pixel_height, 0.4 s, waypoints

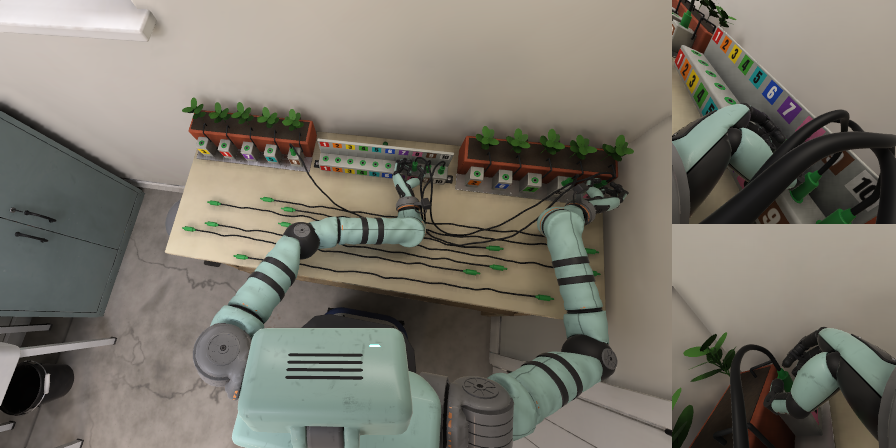R 592 848 338, 34 31 89, 93 1 -36, 10, tips 14 23 90, 15 56 92, 6 37 62. L 134 876 424, 60 10 79, 80 -3 -60, 10, tips 15 -23 91, 15 -55 92, 6 -37 62. Base. Camera 940, -10 96 28, 99 10 0

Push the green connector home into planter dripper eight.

R605179094500500500494t500505500i500495500m500500499 L415162064500500500501t500500500i500500500m500500500 B500500500
